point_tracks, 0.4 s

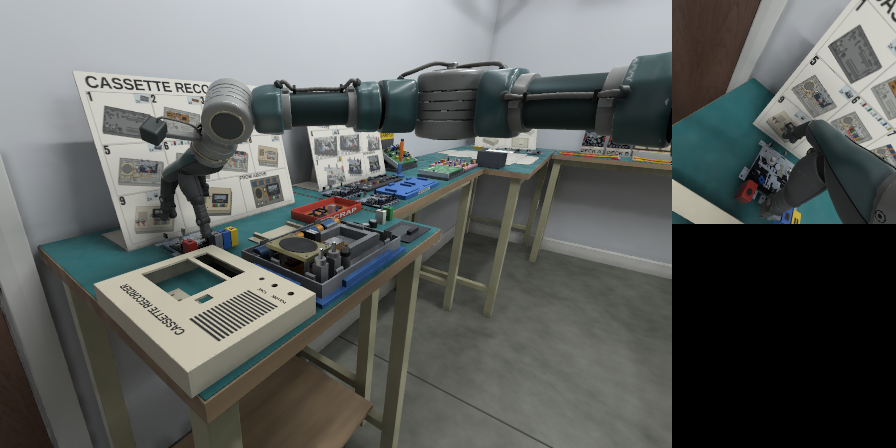R -265 -5 576, -10 93 37, -82 -28 50, 96, tips 15 -10 124, 24 101 126, 6 103 125, -10 41 66, -22 39 60. Base. Camera 253, 3 -94 -34
0: (179.7, 151.8, 0.532)
1: (205.6, 229.6, 0.547)
2: (166.5, 211.4, 0.605)
3: (0.015, -0.010, 0.124)
4: (0.024, 0.101, 0.126)
5: (0.006, 0.103, 0.125)
6: (-0.010, 0.041, 0.066)
7: (-0.022, 0.039, 0.060)
base: (0.000, 0.000, 0.000)

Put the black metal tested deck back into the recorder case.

0: (180.4, 171.4, 0.544)
1: (206.5, 246.4, 0.558)
2: (169.5, 229.1, 0.615)
3: (0.015, -0.007, 0.124)
4: (0.024, 0.101, 0.125)
5: (0.006, 0.101, 0.125)
6: (-0.010, 0.040, 0.065)
7: (-0.021, 0.039, 0.060)
